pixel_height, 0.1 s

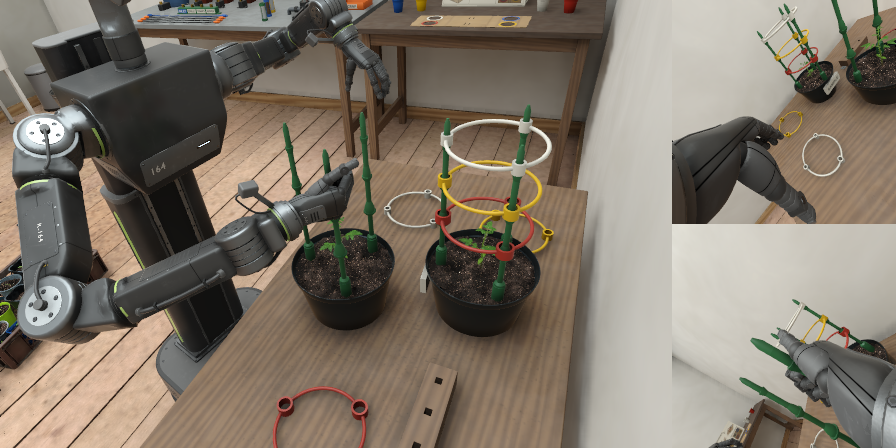R -39 378 634, 30 -21 93, 96 6 -29, 0, tips 55 80 66, 18 40 60, 4 40 57, -10 38 52, -24 37 48. L 21 424 1049, 0 100 0, -77 0 63, 81, tips 13 10 103, 18 -89 104, 3 -90 105, -11 -90 102, -24 -88 86. Base. Camera 737, -7 62 78, 99 11 0

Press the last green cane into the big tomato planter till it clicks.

R338171346502500501500t500500501i500501499m500501497r500501499l500501500 L363090312500500500500 B500500500
